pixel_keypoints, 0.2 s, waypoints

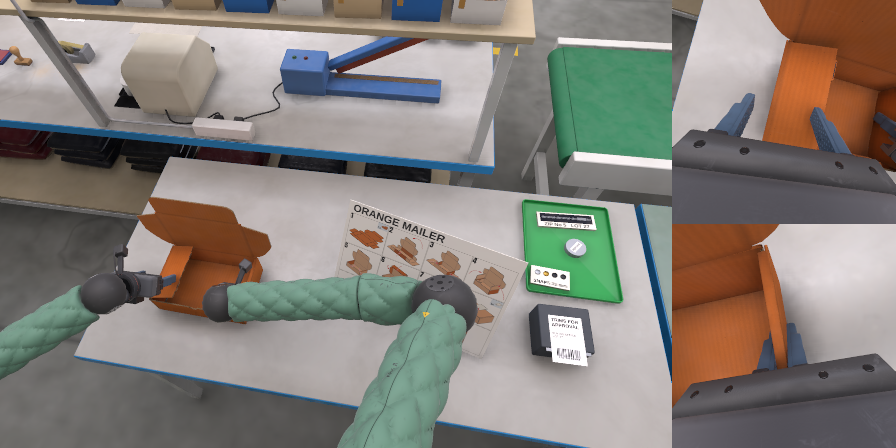R -230 181 1200, 15 0 99, 98 11 -15, 9. L -470 139 1139, 13 -5 99, 99 10 -13, 75. Base. Camera 1125, -6 -52 -85

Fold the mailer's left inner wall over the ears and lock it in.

R401610502413597501419598502 L300586529344577525308571526 B500500500
